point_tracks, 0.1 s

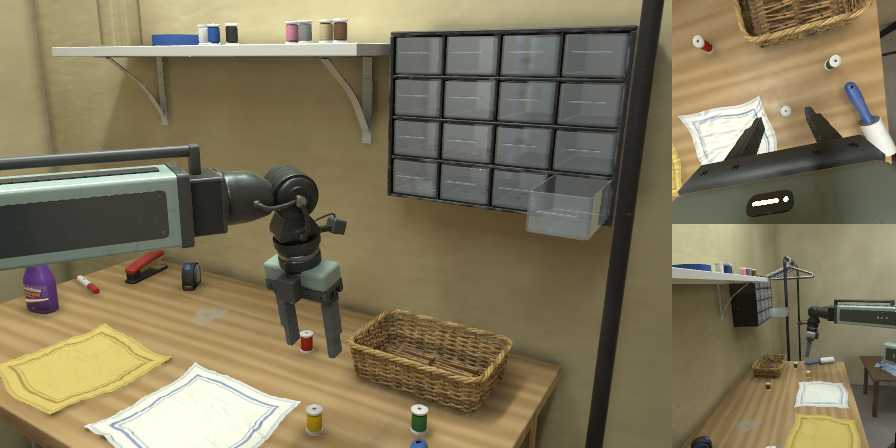R -36 186 948, 11 90 42, 84 14 -53, 70. Camera 1363, 0 -96 -27
0: (301.8, 275.0, 0.898)
1: (289.6, 333.7, 0.972)
2: (335.9, 347.6, 0.924)

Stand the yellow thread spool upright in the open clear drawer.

0: (301.6, 292.2, 0.905)
1: (290.0, 348.8, 0.980)
2: (335.9, 363.4, 0.932)
